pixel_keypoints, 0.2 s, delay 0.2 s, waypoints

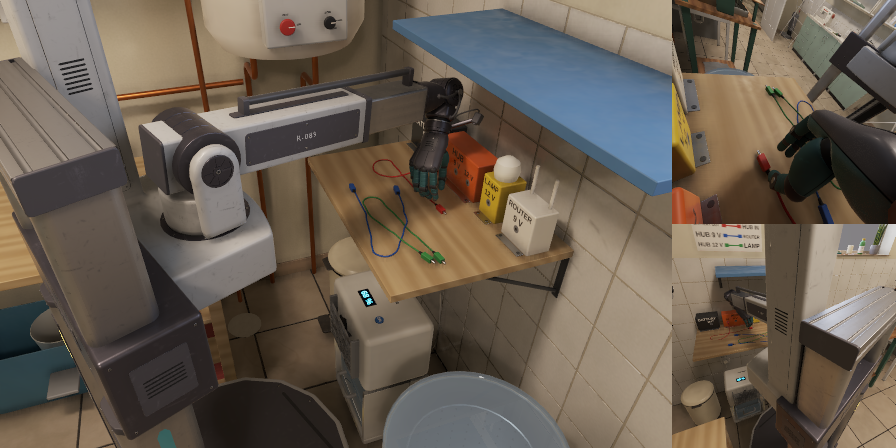R 245 -83 1250, 20 81 56, -56 56 -61, 29, tips 15 26 122, 21 70 123, 4 70 123, -12 71 119, -27 72 108. Base. Camera 722, -2 -81 -58

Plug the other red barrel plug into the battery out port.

R600397512607457507598470510t500500500i500499500m500500500r500500500l500500500 B500500500
